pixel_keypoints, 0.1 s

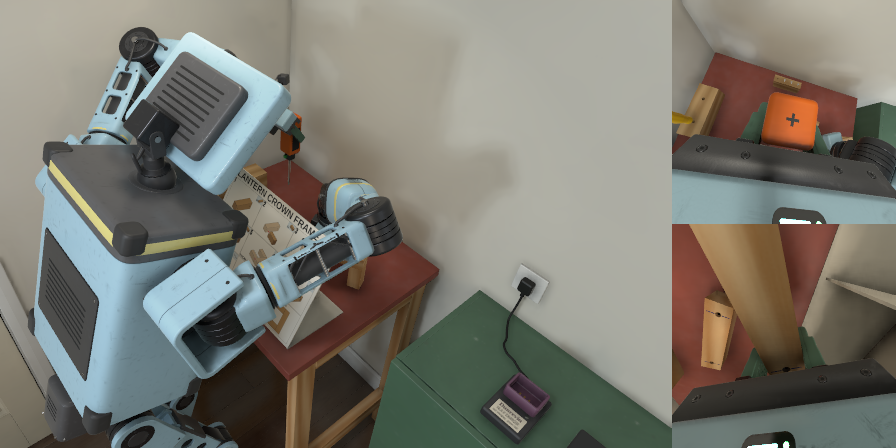R -44 78 1429, -22 71 67, -38 57 -73, 38. L -114 -243 1363, 37 31 87, 73 49 -49, 42. Base. Camera 1072, 8 -76 -65

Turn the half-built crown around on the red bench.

R492497496486535492481552496 L435330499464370501450358498
